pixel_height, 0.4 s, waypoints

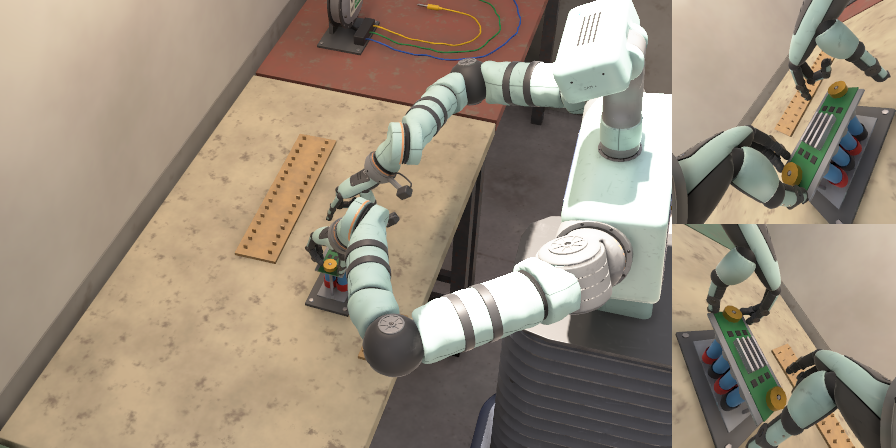R -25 1318 1308, 0 100 0, -100 0 2, 60, tips 13 -10 103, 13 88 104, 5 37 62. L -71 1319 1187, 0 100 0, 77 0 -63, 33, tips 12 -14 106, 17 -66 107, 4 -54 101. Base. Camera 1422, -3 71 70, 100 5 0

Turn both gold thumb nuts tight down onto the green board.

R353215103501500500501t500500500i500500500m500500500 L329262103500500499526t501524498i496477497m501518462 B500500500
